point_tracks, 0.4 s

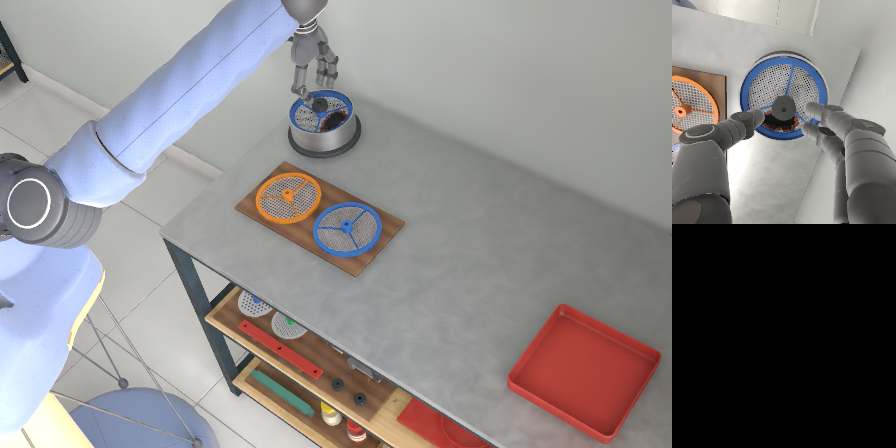R -49 -337 2031, 12 64 76, 52 -69 50, 52, tips 0 -38 176, 15 36 178, -15 36 178. Base. Camera 1458, -12 -65 -75
0: (308.4, 49.0, 1.940)
1: (307.7, 96.6, 2.013)
2: (323.0, 79.1, 2.049)
3: (0.000, -0.038, 0.176)
4: (0.015, 0.036, 0.178)
5: (-0.015, 0.036, 0.178)
base: (0.000, 0.000, 0.000)

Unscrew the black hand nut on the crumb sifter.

0: (311.1, 60.8, 1.965)
1: (310.8, 106.9, 2.039)
2: (325.0, 90.5, 2.073)
3: (0.000, -0.036, 0.176)
4: (0.015, 0.035, 0.178)
5: (-0.015, 0.034, 0.178)
